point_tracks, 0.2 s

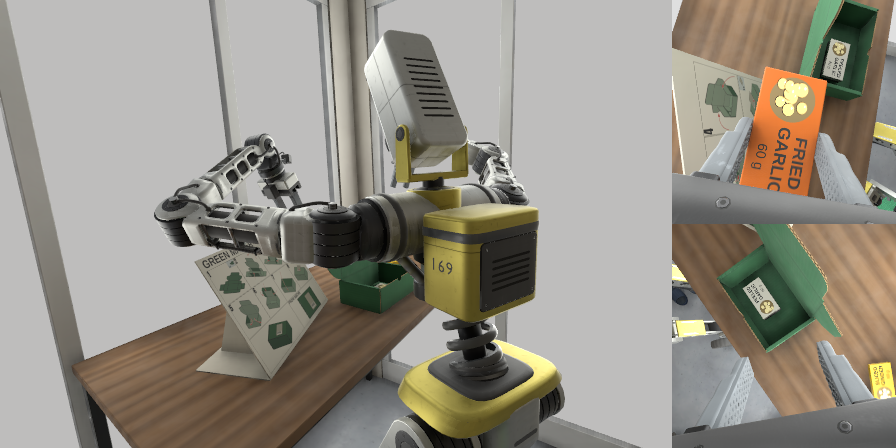R 227 -142 1138, -27 96 -1, -47 -12 88, 60. L -123 -31 920, 34 79 51, 79 5 -61, 57. Base. Camera 438, -7 -98 -17
0: (407.8, 151.0, 1.139)
1: (406.2, 183.5, 1.103)
2: (391.7, 183.2, 1.173)
10: (274.2, 176.1, 0.859)
11: (302.2, 212.5, 0.897)
12: (283.1, 211.7, 0.944)
base: (0.000, 0.000, 0.000)

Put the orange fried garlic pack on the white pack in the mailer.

0: (407.8, 151.0, 1.140)
1: (406.2, 183.5, 1.103)
2: (391.8, 183.2, 1.173)
10: (297.7, 174.5, 0.867)
11: (324.5, 210.7, 0.904)
12: (305.1, 210.0, 0.951)
